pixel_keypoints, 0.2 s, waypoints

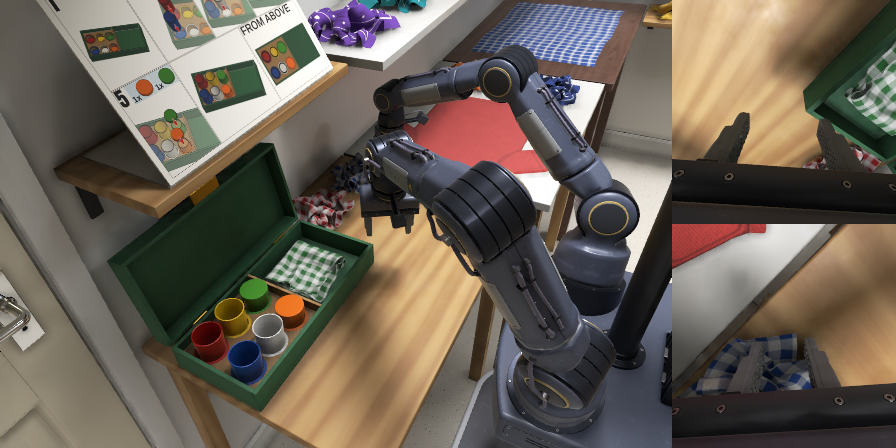R 151 -147 1387, 7 75 66, 35 60 -72, 40. L 109 8 1045, 7 58 81, -100 7 4, 69. Base. Camera 802, -8 -77 -64

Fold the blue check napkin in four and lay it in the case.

R554363500 L552450500 B500500500
